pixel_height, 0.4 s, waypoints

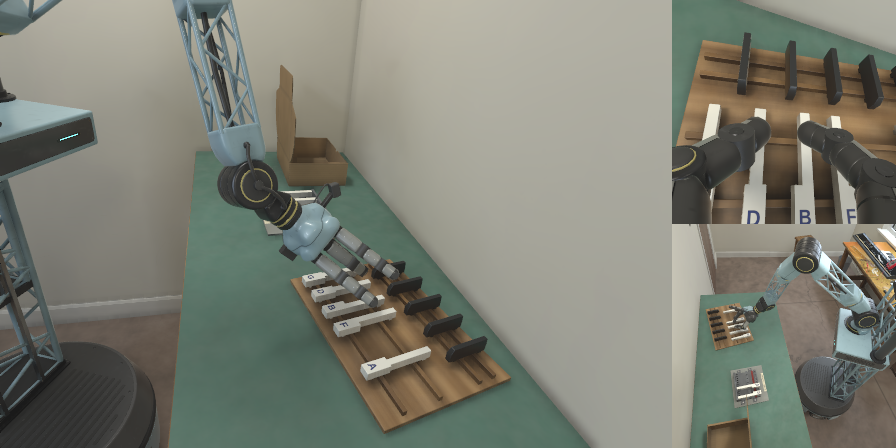R 81 452 684, 74 64 21, 41 -18 -89, 22, tips 0 -23 176, 30 125 157, 0 22 178, -30 125 157. Base. Camera 555, 5 47 88, 100 -10 0

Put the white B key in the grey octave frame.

R359286073502498499501t500500499i500500500m500500500r500500500 B500500500
